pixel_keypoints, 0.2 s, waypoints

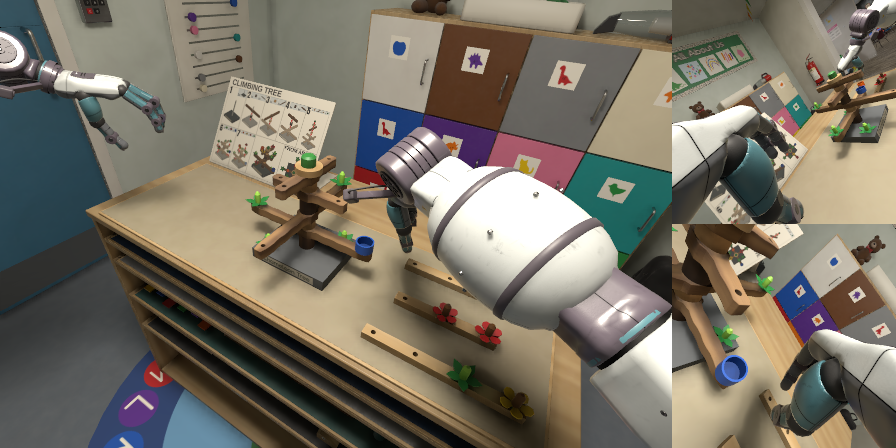R 145 27 703, 20 79 58, 10 -60 79, 13, tips 21 35 153, 23 82 155, 9 54 92. L -460 -213 790, 34 67 66, -88 47 -2, 74, tips 22 -11 153, 34 -105 155, 9 -105 155. Base. Camera 572, 7 -80 -59

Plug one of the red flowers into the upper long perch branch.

R572479463585561455583542464t500500500i500500500m500500500 L263291500286377500322349500t500500500i500500500m500500500 B500500500
